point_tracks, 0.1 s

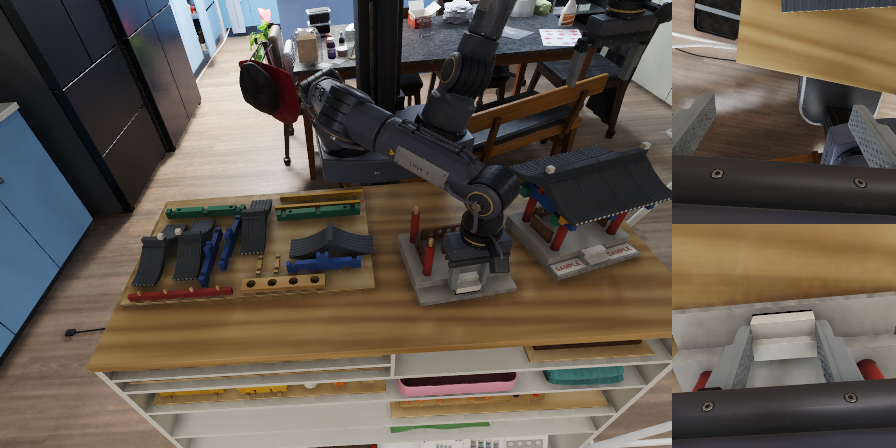R 262 111 753, 7 73 68, -99 14 -5, 49. L 564 -316 811, 8 73 68, -99 15 -5, 110. Base. Camera 650, -8 -73 -68
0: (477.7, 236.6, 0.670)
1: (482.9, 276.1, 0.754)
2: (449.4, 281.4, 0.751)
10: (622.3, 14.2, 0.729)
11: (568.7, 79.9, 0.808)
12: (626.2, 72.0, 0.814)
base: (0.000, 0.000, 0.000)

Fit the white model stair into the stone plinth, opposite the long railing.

0: (477.1, 238.0, 0.675)
1: (480.0, 277.6, 0.759)
2: (451.5, 282.0, 0.755)
10: (622.1, 14.2, 0.729)
11: (568.6, 79.9, 0.808)
12: (626.2, 71.9, 0.814)
